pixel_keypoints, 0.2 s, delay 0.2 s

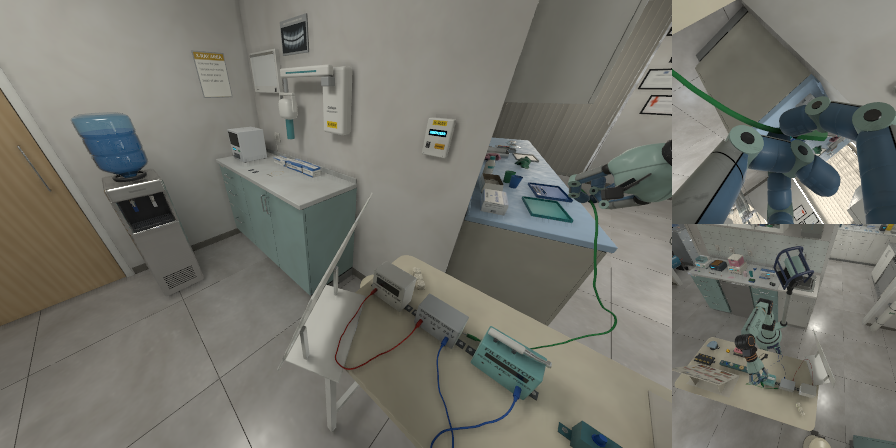R 511 -46 463, 5 34 94, 6 -94 34, 14, tips 0 28 100, 7 2 130, -10 1 129. Base. Camera 1521, 0 -85 -52

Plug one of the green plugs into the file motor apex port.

R857294324779387370780372356t500500500i493498495m508501495
